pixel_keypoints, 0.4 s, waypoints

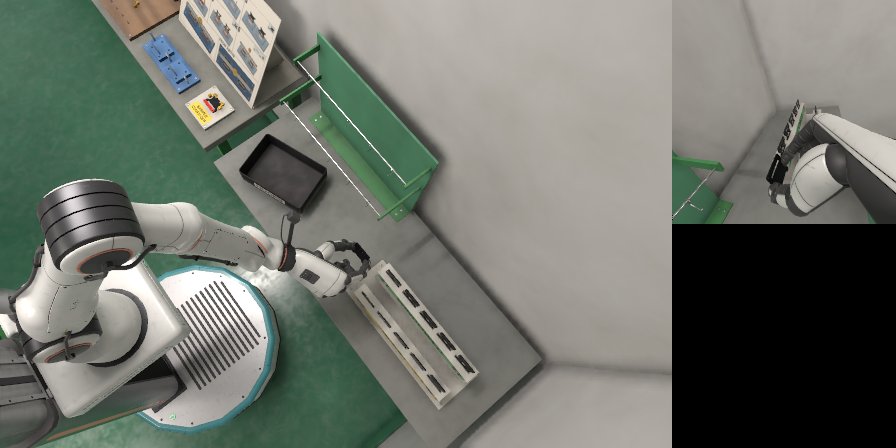R 57 81 1066, 61 -24 76, 60 76 -24, 19, tips 21 38 176, 22 93 178, 10 63 96, -14 59 86, -30 57 78. Base. Camera 1186, 0 -28 -96

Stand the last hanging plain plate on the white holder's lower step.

R496629531525590513531601517t501506499i500494499m500500500r500501498l500500499 B500500500
